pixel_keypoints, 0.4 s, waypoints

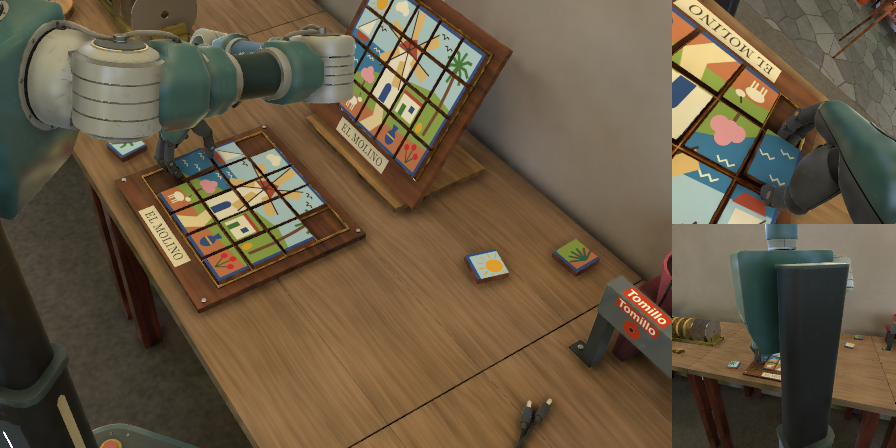R -271 -119 1516, 10 64 76, -84 47 -28, 53, tips 15 13 124, 23 81 125, 6 80 125, -10 42 56, -22 42 51. Base. Camera 1848, 1 -71 -71

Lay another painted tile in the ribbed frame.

R340335501374391502338419500t500497500i500503500m500503500r500500500l501499501 B500500500
